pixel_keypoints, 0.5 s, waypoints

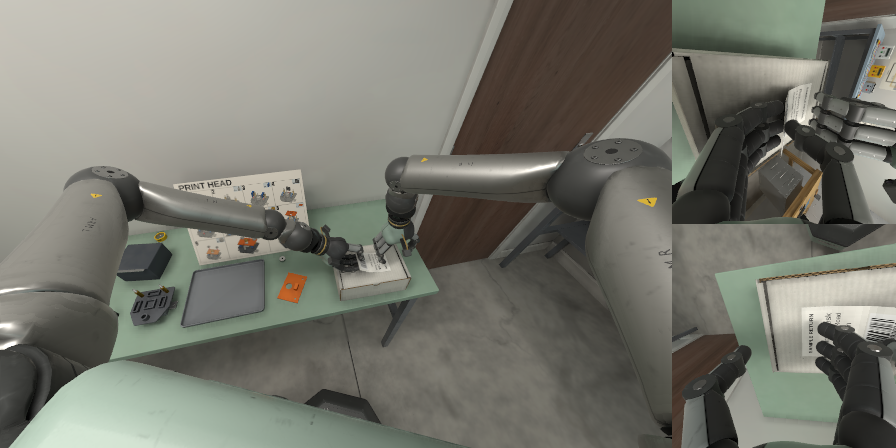R 191 88 721, 14 65 75, -98 21 -1, 76, tips 0 -48 145, 23 46 147, 0 46 146, -23 46 147. L 71 114 718, 73 35 58, 66 -59 -47, 0, tips 0 10 144, 23 -10 147, 0 -6 145, -23 -10 147. Base. Camera 721, 0 -68 -74

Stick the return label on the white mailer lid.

R559513528568541526544550525t500500500i500500499m500500500r500500500 L493535499523549499519554499t500499500i500499500m500501500r500499500 B500500500
